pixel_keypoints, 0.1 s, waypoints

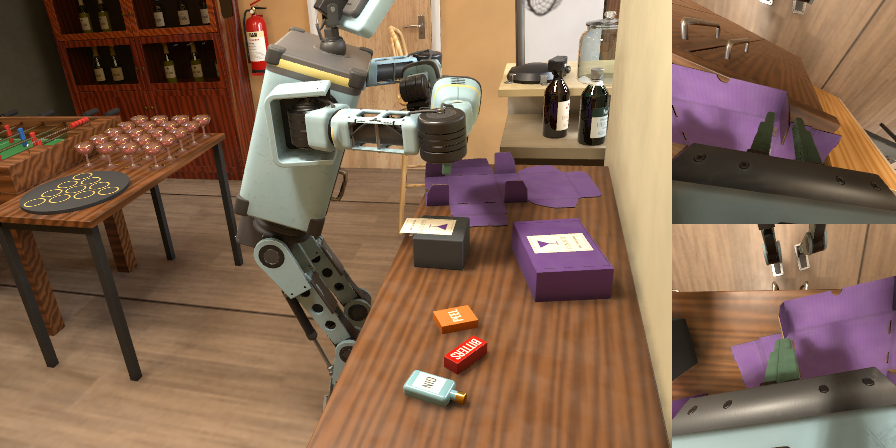R 289 -143 1561, -2 90 44, 10 -44 89, 0. L 279 -203 1777, 27 88 39, 11 -43 90, 26. Base. Camera 675, -10 -90 -43

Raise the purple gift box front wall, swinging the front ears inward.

R613351499609419500608415500 L581357510594407508594416508 B501501500
